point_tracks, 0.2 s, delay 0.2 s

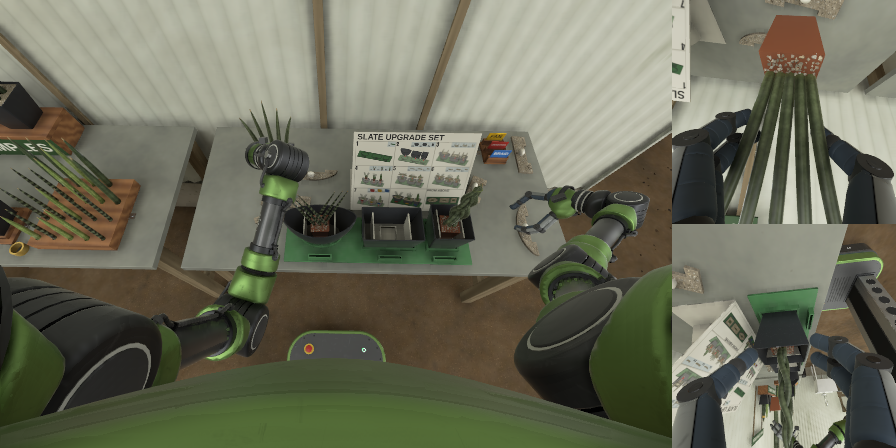R 559 -22 889, -61 33 72, -2 90 -44, 57, tips 0 -38 146, 12 36 146, -12 37 147. L -172 -209 817, 1 -35 94, -100 0 2, 57, tips 0 38 145, 12 -40 146, -12 -32 146. Base. Camera 997, 0 -43 -90
0: (563.7, 200.8, 0.803)
1: (514.5, 204.9, 0.906)
2: (520.8, 227.3, 0.873)
3: (0.000, -0.038, 0.146)
4: (0.012, 0.036, 0.146)
5: (-0.012, 0.037, 0.147)
10: (263.5, 154.5, 0.705)
11: (260.3, 148.8, 0.817)
12: (287.7, 148.7, 0.816)
13: (0.000, 0.038, 0.145)
14: (0.012, -0.040, 0.146)
15: (-0.012, -0.032, 0.146)
base: (0.000, 0.000, 0.000)

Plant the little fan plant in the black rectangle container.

0: (564.0, 200.9, 0.803)
1: (514.7, 204.9, 0.906)
2: (521.1, 227.6, 0.872)
10: (263.8, 154.4, 0.703)
11: (263.1, 148.7, 0.816)
12: (285.3, 148.7, 0.815)
13: (0.000, 0.030, 0.144)
14: (0.012, -0.031, 0.145)
15: (-0.012, -0.025, 0.145)
base: (0.000, -0.100, 0.000)
